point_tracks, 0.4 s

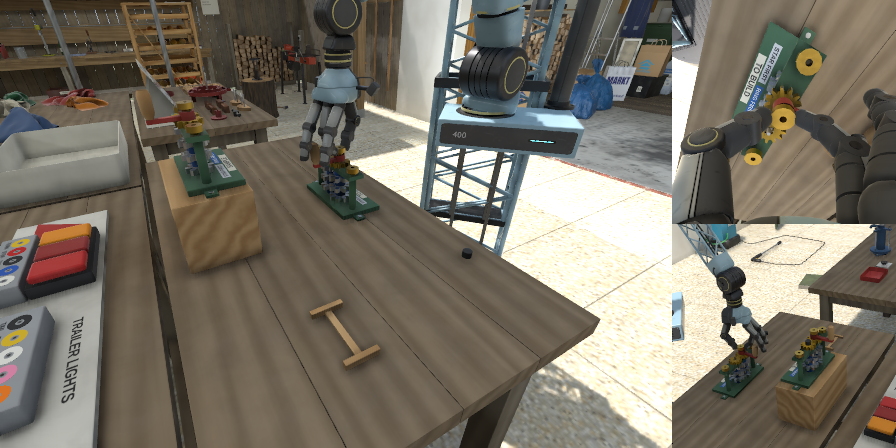R 8 -196 848, 2 86 51, -60 42 -68, 23, tips 0 -25 175, 30 95 176, 0 21 178, -30 95 176. Base. Camera 436, -2 -85 -52
0: (337.5, 92.5, 0.786)
1: (343.2, 141.5, 0.862)
2: (333.0, 146.0, 0.833)
3: (0.000, -0.025, 0.175)
4: (0.030, 0.095, 0.176)
5: (0.000, 0.021, 0.178)
6: (-0.030, 0.095, 0.176)
base: (0.000, 0.000, 0.000)

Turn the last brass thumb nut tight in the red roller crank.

0: (337.9, 92.5, 0.786)
1: (341.9, 140.9, 0.866)
2: (335.4, 146.3, 0.831)
3: (0.000, -0.026, 0.175)
4: (0.030, 0.097, 0.176)
5: (0.000, 0.022, 0.177)
6: (-0.030, 0.096, 0.176)
